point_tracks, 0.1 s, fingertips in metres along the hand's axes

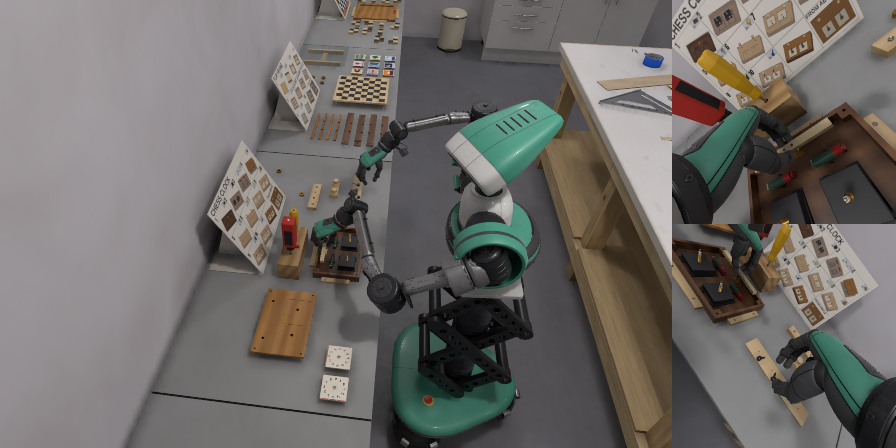R 129 -170 1891, -1 72 69, -95 20 -23, 24, tips 15 27 124, 24 66 126, 6 66 125, -10 40 66, -21 39 60. L -40 69 1742, -1 74 68, 99 10 -8, 9, tips 14 -35 124, 24 -59 125, 6 -59 125, -10 -43 56, -22 -42 51. Base. Camera 2155, 1 -73 -68
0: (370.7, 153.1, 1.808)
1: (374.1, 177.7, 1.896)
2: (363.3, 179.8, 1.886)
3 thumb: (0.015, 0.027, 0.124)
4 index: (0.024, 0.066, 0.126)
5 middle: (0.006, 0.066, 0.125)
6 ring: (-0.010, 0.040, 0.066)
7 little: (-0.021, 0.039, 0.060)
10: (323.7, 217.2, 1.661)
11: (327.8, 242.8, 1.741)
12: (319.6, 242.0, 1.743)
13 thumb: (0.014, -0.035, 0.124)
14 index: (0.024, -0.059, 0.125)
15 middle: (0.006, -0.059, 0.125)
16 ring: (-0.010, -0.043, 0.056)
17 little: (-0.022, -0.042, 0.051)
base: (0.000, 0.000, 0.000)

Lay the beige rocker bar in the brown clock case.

0: (370.7, 153.1, 1.808)
1: (374.2, 177.7, 1.896)
2: (363.3, 179.8, 1.885)
5 middle: (0.006, 0.067, 0.125)
6 ring: (-0.010, 0.040, 0.065)
7 little: (-0.021, 0.039, 0.059)
10: (327.2, 218.4, 1.662)
11: (327.2, 243.7, 1.743)
12: (321.6, 242.8, 1.744)
13 thumb: (0.015, -0.047, 0.120)
14 index: (0.023, -0.053, 0.122)
15 middle: (0.006, -0.051, 0.121)
17 little: (-0.021, -0.042, 0.051)
base: (0.000, 0.000, 0.001)
